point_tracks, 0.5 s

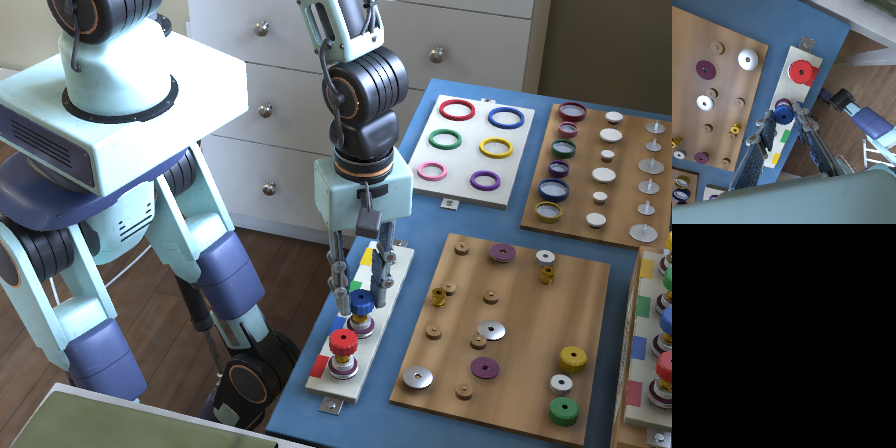R 29 81 1181, 0 79 62, -95 19 -24, 31. Base. Camera 873, 0 -78 -62
0: (361.5, 210.6, 1.107)
1: (379.7, 286.8, 1.187)
2: (339.4, 295.6, 1.175)
base: (0.000, 0.000, 0.000)

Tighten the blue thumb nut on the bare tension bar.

0: (360.5, 212.4, 1.108)
1: (375.0, 296.5, 1.177)
2: (342.9, 288.5, 1.188)
